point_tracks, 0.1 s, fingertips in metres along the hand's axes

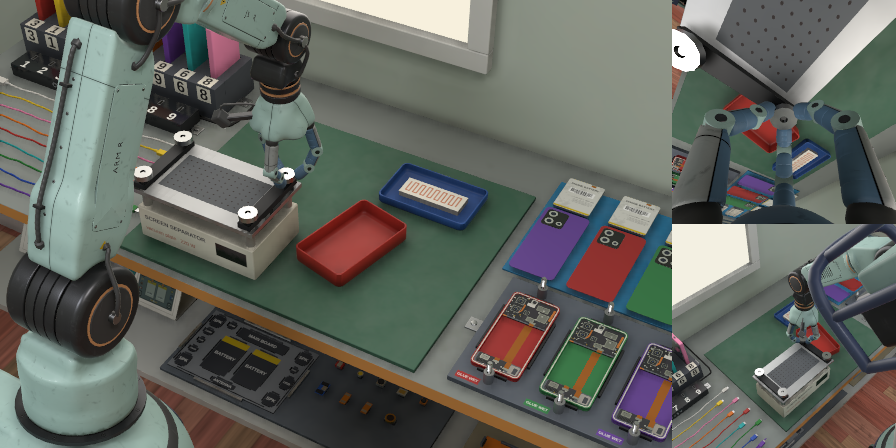R -78 -79 1724, 2 74 67, 37 -63 69, 22, tips 0 -19 146, 15 11 146, -16 10 146. Base. Camera 1222, -2 -75 -66
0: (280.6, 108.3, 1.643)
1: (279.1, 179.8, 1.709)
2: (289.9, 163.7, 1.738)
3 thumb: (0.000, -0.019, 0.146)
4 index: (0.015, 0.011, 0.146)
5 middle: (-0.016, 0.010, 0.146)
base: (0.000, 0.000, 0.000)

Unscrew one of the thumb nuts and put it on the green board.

0: (280.2, 107.7, 1.643)
1: (284.9, 176.7, 1.713)
2: (284.2, 165.8, 1.733)
3 thumb: (0.000, 0.006, 0.132)
4 index: (-0.012, -0.010, 0.125)
5 middle: (0.013, -0.007, 0.124)
